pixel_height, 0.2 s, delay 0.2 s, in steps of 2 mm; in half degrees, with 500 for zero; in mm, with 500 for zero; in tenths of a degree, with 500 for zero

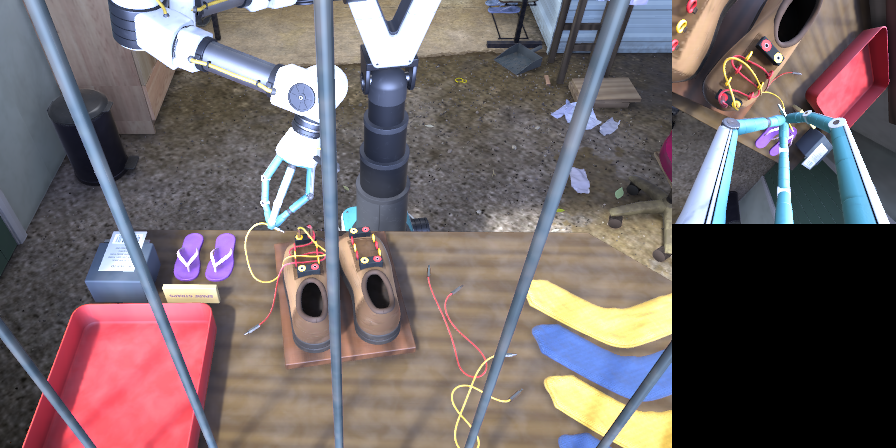R -141 849 823, -36 89 -27, -87 -43 -26, 1, tips 0 -5 199, 8 5 199, -6 3 199. Base. Camera 1835, -1 72 69, 100 2 0

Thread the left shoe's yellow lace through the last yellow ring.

R298243474500479513499t500505498i493495498m506497498 B500500500
